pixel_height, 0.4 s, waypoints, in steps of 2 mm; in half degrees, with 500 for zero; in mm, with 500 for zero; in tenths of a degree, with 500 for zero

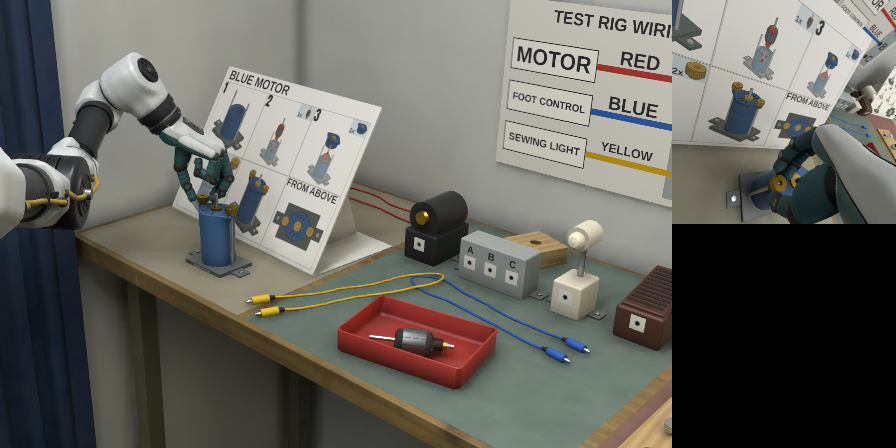R -214 498 1356, -1 100 0, 98 1 18, 20, tips 14 29 124, 24 64 125, 6 63 125, -10 41 57, -22 41 51. Base. Camera 1477, 1 38 93, 100 -2 0

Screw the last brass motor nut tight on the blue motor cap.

R202192489500420499502t500500500i500500500m500502500r500501504l500499503 B500500500
